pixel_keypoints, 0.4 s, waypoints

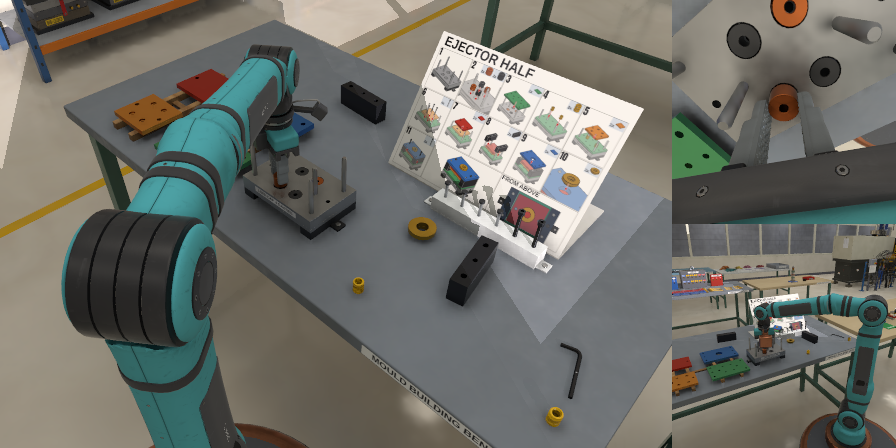R -112 -102 1140, -1 72 69, 44 62 -65, 26. Base. Camera 793, 1 -72 -69

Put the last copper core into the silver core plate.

R439353505442424497445432512 B500500500
